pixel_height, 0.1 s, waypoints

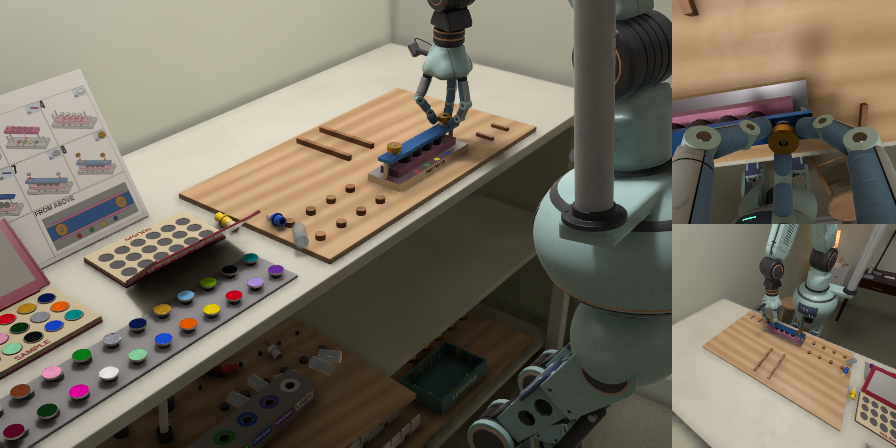R 204 691 1624, 0 100 0, 98 0 19, 27, tips 0 -22 145, 18 11 145, -19 10 146. Base. Camera 779, -1 50 87, 100 1 0

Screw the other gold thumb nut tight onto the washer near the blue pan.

R444116088500423500499i499499500m500500500 B500500500
